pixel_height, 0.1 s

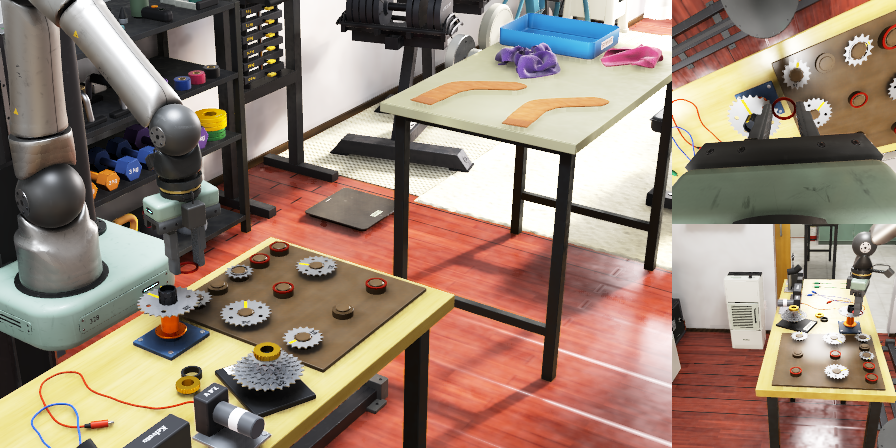R -246 798 1521, 1 100 1, 78 -1 63, 34. Camera 900, -1 43 90, 100 1 0

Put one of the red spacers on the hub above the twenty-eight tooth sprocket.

R175266109499484500490
